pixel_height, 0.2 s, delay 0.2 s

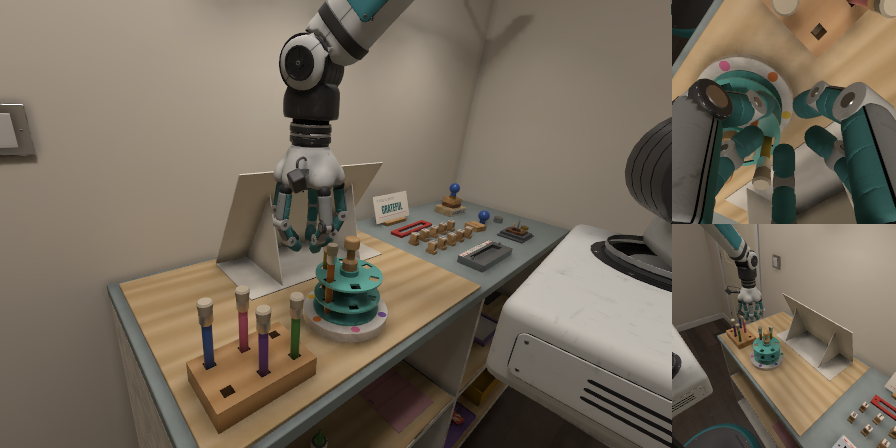R -30 210 483, 2 100 1, -52 0 86, 33, tips 0 -25 147, 23 -7 146, 15 20 146, -14 20 146, -23 -8 147. Base. Camera 420, 3 35 94, 100 -8 0

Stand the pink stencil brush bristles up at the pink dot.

R261262195499473502501t500500500i500500500m500500500r500501500l500500500 B500500500
